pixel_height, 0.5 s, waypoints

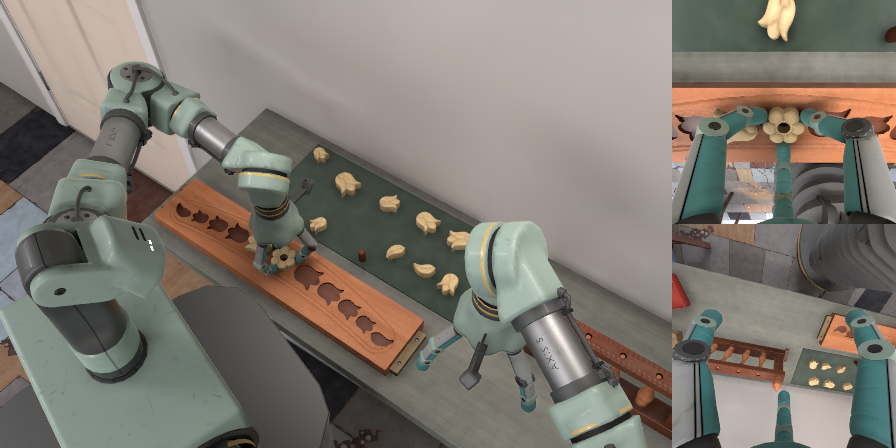R 136 882 410, 0 100 0, -58 0 82, 142, tips 0 -82 147, 71 41 147, -71 41 147. L -174 1094 721, 0 100 0, 99 0 -13, 45, tips 0 30 147, 27 -15 146, -27 -16 146. Base. Camera 1134, -6 81 58, 100 7 0

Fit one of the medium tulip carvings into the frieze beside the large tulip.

R484355251500500500500 L303240077500471500499t500501500i499500500m501501500 B500500500
